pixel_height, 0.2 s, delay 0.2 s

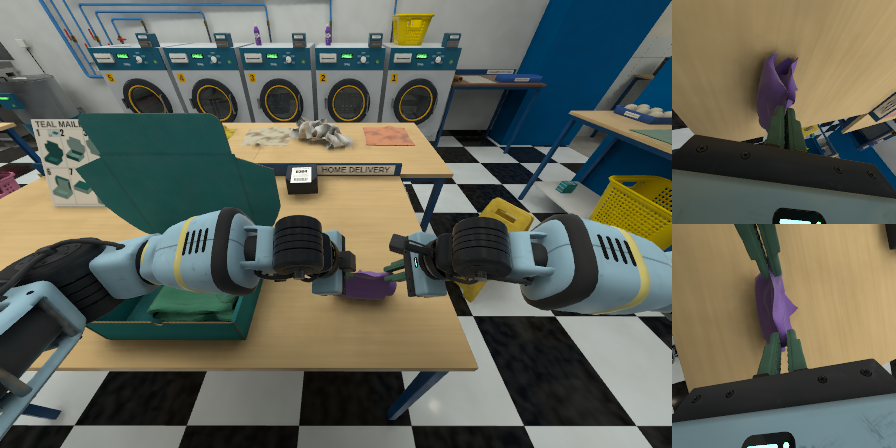R 121 413 294, -40 83 39, 0 -42 91, 10. L 24 412 297, 37 84 39, 0 -42 91, 3. Base. Head 0 42. Camera 513, 0 67 74, 100 0 0

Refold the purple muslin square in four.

R390293069497500500491 L346292069497500500497 B500500500
